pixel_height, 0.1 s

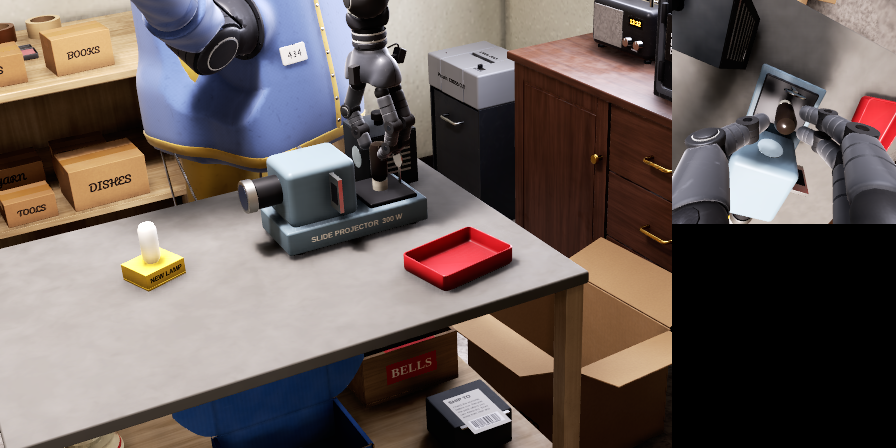R 20 679 1737, 1 100 0, 68 -1 -73, 37, tips 0 -31 176, 15 29 178, -15 29 178. Camera 824, -3 43 90, 100 8 0

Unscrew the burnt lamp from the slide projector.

R376141145500500500499t500502500i500499500m500498500
